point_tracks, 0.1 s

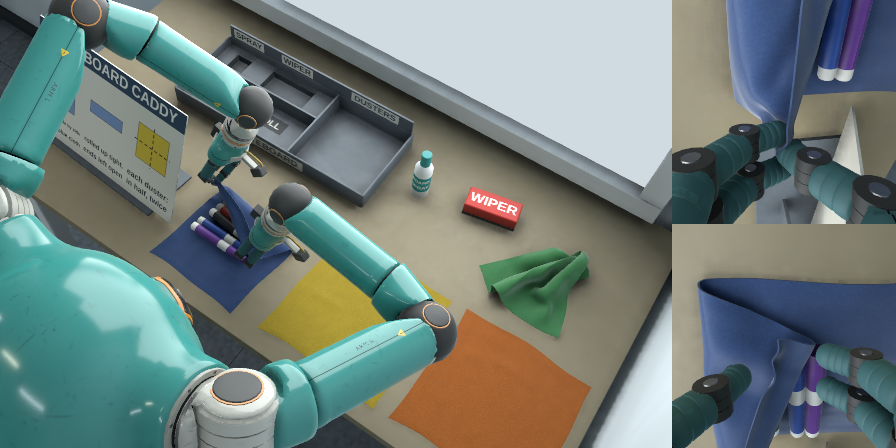R -149 40 1401, -33 30 90, -59 67 -44, 39, tips 0 -29 145, 12 27 146, -12 28 147. L -240 -93 1428, -42 44 79, -58 54 -61, 0, tips 0 4 145, 12 -5 148, -12 -1 146. Base. Camera 1264, 3 -53 -85
0: (272.5, 225.5, 1.294)
1: (266.7, 233.7, 1.415)
2: (246.7, 255.0, 1.388)
3: (0.000, -0.029, 0.145)
4: (0.012, 0.027, 0.146)
5: (-0.012, 0.028, 0.147)
10: (230.4, 142.3, 1.333)
11: (208.1, 177.5, 1.422)
12: (215.1, 172.3, 1.434)
13: (0.000, 0.004, 0.145)
14: (0.012, -0.005, 0.148)
15: (-0.012, -0.001, 0.146)
base: (0.000, 0.000, 0.000)

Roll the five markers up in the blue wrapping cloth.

0: (272.7, 227.3, 1.297)
1: (266.9, 235.3, 1.418)
2: (247.0, 256.6, 1.392)
4: (0.012, 0.028, 0.146)
5: (-0.012, 0.027, 0.146)
13: (0.000, -0.022, 0.129)
14: (0.012, 0.018, 0.135)
15: (-0.012, 0.018, 0.135)
